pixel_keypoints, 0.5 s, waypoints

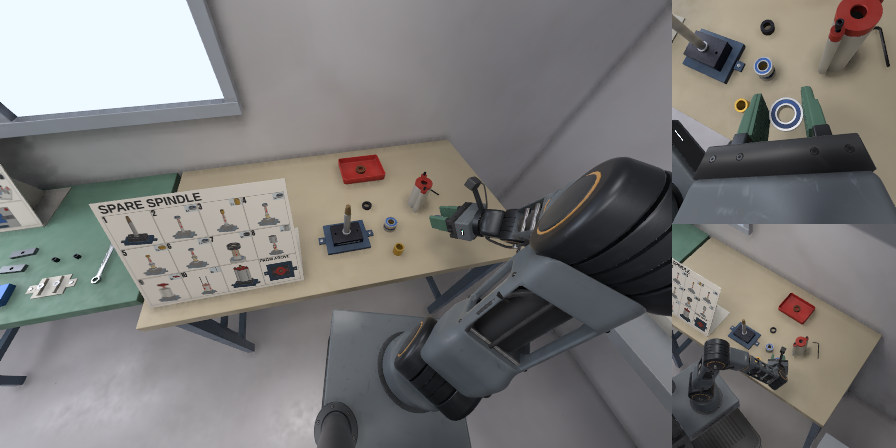R 296 -19 637, -55 -15 82, 73 -56 39, 41. Base. Head 5 54. Camera 633, 0 -58 -81

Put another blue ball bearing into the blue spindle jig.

R589448469540473420543452433 B500500500
